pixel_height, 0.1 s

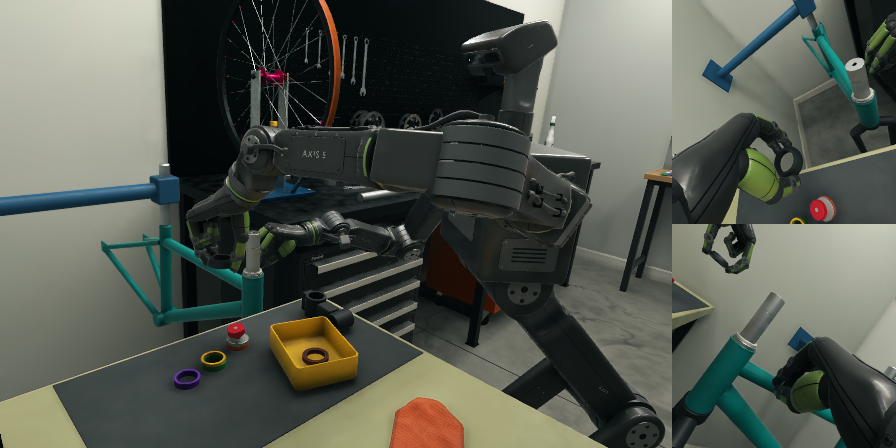R -156 397 982, -61 70 -38, -60 -72 -36, 0, tips 14 41 124, 21 51 126, 4 50 125, -12 51 122, -28 53 109. L -170 282 707, -2 100 1, 84 2 -53, 36, tips 15 -21 124, 24 -73 126, 5 -73 125, -10 -43 55, -22 -42 51. Base. Camera 414, 2 28 96, 100 -6 0

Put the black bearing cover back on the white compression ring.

R256262018500500500500t500502499i499497499m500499500r500500500l500501500 L232244139500500500485t503459483i497523494m500521492r500500500l500500500 B500500500
